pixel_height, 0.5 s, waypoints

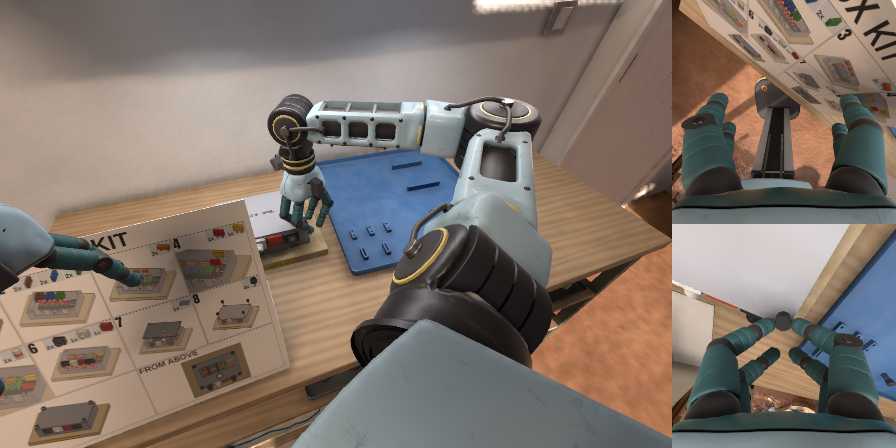R -58 446 449, 6 100 -6, 70 0 71, 15, tips 19 -16 130, 19 15 129, -19 13 129, -19 -12 129. L -279 278 145, 0 100 0, 51 0 86, 112, tips 19 66 131, 19 -66 131, -19 -66 131, -19 66 131. Base. Head -59 45. Camera 544, 0 71 70, 100 0 0

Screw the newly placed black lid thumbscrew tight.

R308221098500499500502t500501500i500499500m500500500r500500500 L057315266 B500500500
